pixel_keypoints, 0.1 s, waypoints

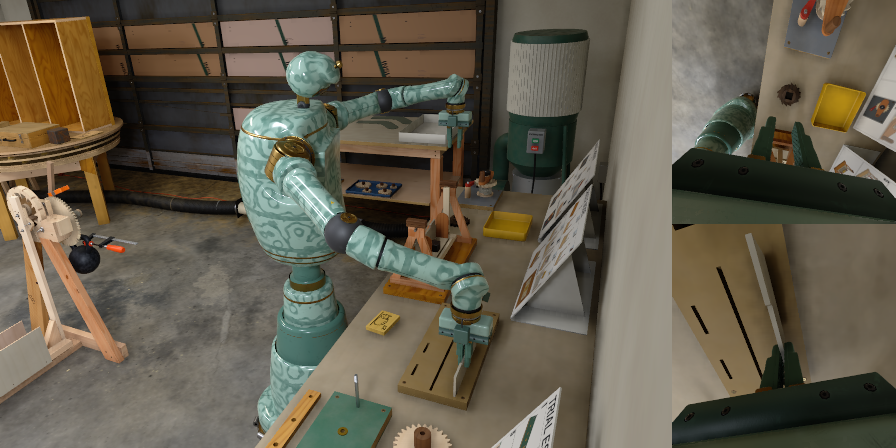R 297 316 1237, 7 91 41, 89 13 -43, 4. L 439 -295 1973, 7 91 41, 89 12 -43, 24. Base. Camera 872, -7 -91 -41

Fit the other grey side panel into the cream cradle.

R628621494623685493630688495 L617332500623380500611379500 B500500500
